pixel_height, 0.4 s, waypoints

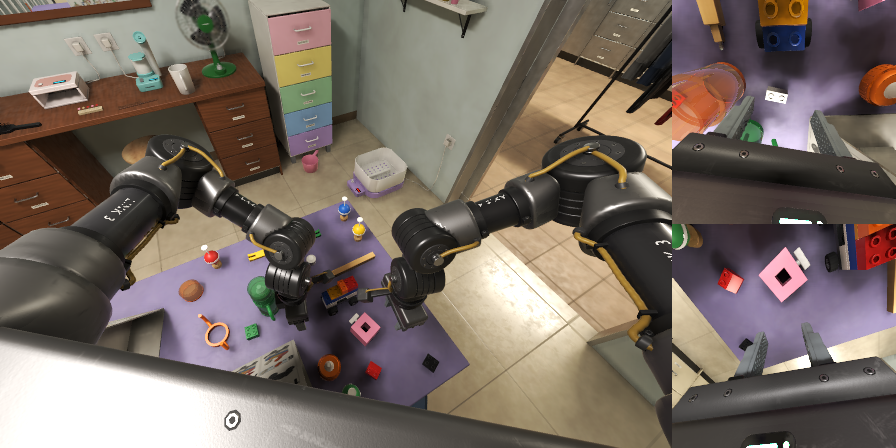R 139 625 205, -1 100 0, -30 0 95, 46. L -96 691 235, 0 100 0, 20 0 -98, 76. Base. Camera 751, 0 80 60, 100 0 0

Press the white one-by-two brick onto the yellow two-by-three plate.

R382303128493496521470 L300314024500499500500 B500500500
